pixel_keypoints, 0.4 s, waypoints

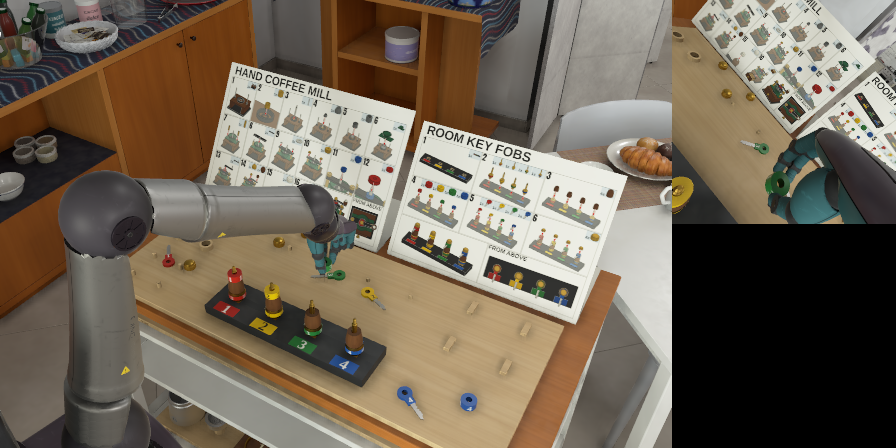R -20 71 1232, 2 79 61, 26 -60 76, 18, tips 15 30 124, 24 65 125, 6 62 125, -10 42 56, -22 42 51. Base. Camera 1783, -1 -79 -61

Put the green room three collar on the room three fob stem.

R472519458472603464477590456t502520494i498490497m500491496r500500499l500500500 B500500500
